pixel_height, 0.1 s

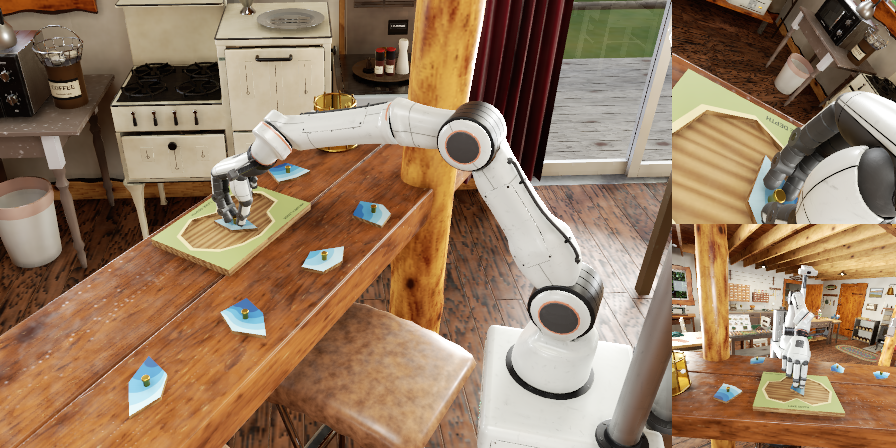R -241 854 1320, -3 100 3, -73 -4 68, 11, tips 21 50 177, 34 82 178, 9 82 178, -14 57 94, -31 55 85. Base. Camera 895, 0 55 83, 100 0 0

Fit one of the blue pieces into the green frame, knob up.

R235216039500500500489t500505500i500495500m500499499r500500500l500500500 B500500500
